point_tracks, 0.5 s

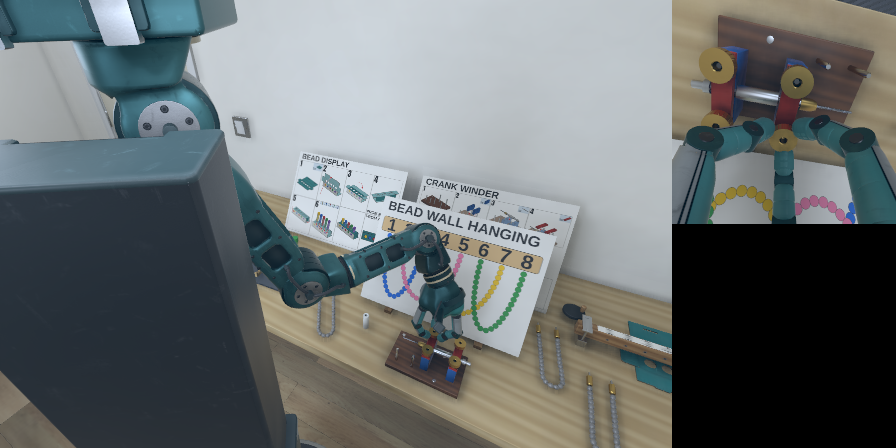R 231 252 792, 3 83 56, -67 -40 63, 20, tips 0 -18 152, 15 9 152, -17 10 152. Base. Camera 738, -3 -83 -56
0: (440.9, 293.9, 0.725)
1: (440.8, 335.6, 0.779)
2: (426.2, 325.3, 0.805)
3: (0.000, -0.018, 0.152)
4: (0.015, 0.009, 0.152)
5: (-0.017, 0.010, 0.152)
base: (0.000, 0.000, 0.000)

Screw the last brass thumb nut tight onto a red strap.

0: (441.5, 293.6, 0.725)
1: (435.1, 334.9, 0.780)
2: (432.5, 325.6, 0.802)
3: (0.000, -0.019, 0.152)
4: (0.014, 0.009, 0.152)
5: (-0.017, 0.009, 0.152)
